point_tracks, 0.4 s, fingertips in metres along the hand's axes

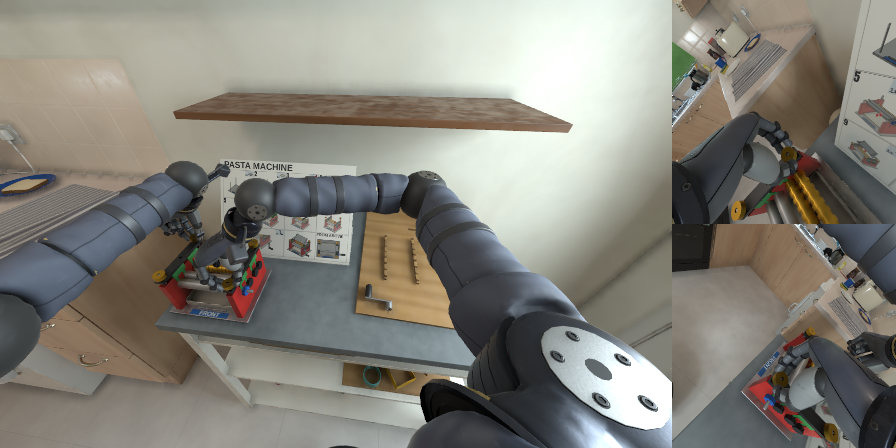R -235 127 490, 0 78 63, -99 7 -8, 18, tips 14 30 124, 24 61 125, 7 64 125, -10 42 57, -22 41 51. L -382 31 608, -1 78 62, 92 25 -31, 17, tips 18 -30 124, 24 -64 125, 5 -61 125, -10 -41 57, -21 -41 51. Base. Head -33 39. Camera 545, 0 -78 -63
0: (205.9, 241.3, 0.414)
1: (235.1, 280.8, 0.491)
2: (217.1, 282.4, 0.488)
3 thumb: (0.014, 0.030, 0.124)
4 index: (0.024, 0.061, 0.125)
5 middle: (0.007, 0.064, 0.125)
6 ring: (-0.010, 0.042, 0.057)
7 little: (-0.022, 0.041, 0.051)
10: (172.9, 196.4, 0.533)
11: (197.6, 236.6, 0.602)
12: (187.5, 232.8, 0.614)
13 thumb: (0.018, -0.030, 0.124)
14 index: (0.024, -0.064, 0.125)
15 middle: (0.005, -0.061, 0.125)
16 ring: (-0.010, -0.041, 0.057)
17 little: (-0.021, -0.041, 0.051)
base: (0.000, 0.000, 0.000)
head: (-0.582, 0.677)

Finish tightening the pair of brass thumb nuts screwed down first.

0: (206.2, 240.9, 0.416)
1: (229.1, 284.0, 0.486)
2: (223.2, 278.9, 0.496)
3 thumb: (0.016, 0.039, 0.121)
4 index: (0.023, 0.056, 0.124)
5 middle: (0.006, 0.059, 0.123)
6 ring: (-0.011, 0.042, 0.056)
7 little: (-0.022, 0.042, 0.051)
10: (172.7, 196.1, 0.535)
11: (192.4, 236.9, 0.601)
12: (193.0, 231.9, 0.617)
13 thumb: (0.014, -0.040, 0.121)
14 index: (0.023, -0.058, 0.124)
15 middle: (0.006, -0.058, 0.123)
16 ring: (-0.010, -0.043, 0.056)
head: (-0.580, 0.677)
